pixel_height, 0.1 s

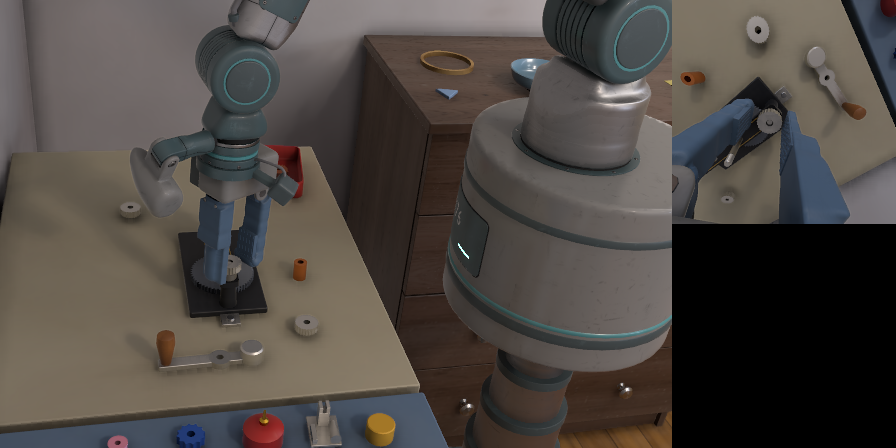R -83 583 824, -5 100 -5, -66 -7 -74, 38. Base. Camera 652, 5 52 85, 100 -10 0

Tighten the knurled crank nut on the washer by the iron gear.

R224270069499442500500
